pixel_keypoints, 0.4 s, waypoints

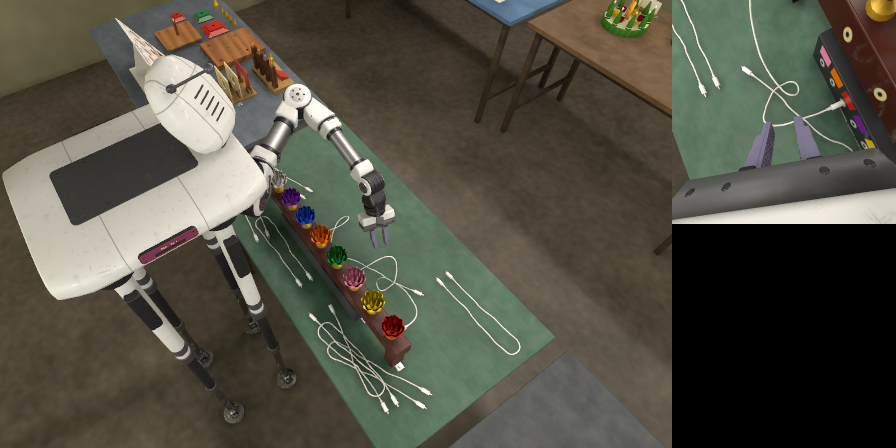R 149 62 1537, 17 84 51, -93 31 -19, 29. Base. Camera 2248, -2 -57 -82

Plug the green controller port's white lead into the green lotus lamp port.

R542507503562542499551556493 B500500500
